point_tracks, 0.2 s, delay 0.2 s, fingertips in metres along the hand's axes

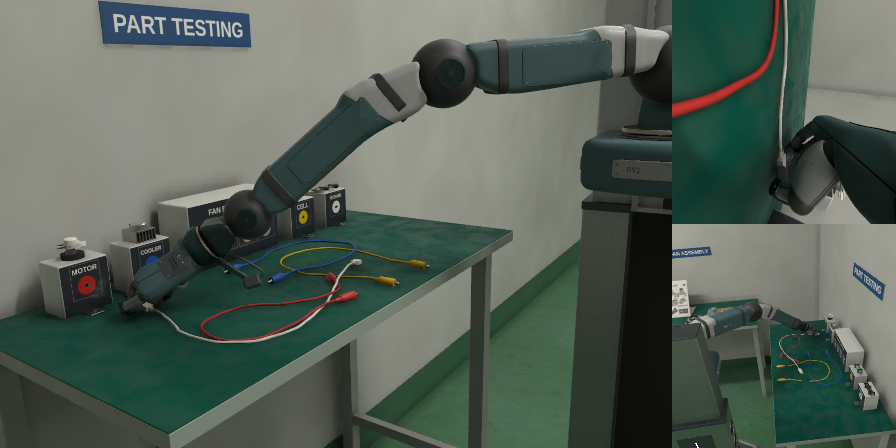R -311 133 964, -54 53 66, -66 22 -72, 3, tips 17 34 107, 18 58 108, 6 44 63. Base. Camera 1148, -3 -97 -24
0: (167.7, 270.2, 0.885)
1: (147.1, 303.4, 0.972)
2: (134.6, 308.0, 0.956)
3 thumb: (0.017, 0.034, 0.107)
4 index: (0.018, 0.058, 0.108)
5 middle: (0.006, 0.044, 0.063)
base: (0.000, 0.000, 0.000)

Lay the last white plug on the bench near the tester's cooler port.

0: (187.4, 229.4, 0.901)
1: (167.2, 265.9, 0.989)
2: (156.4, 269.2, 0.975)
3 thumb: (0.016, 0.039, 0.104)
4 index: (0.020, 0.051, 0.104)
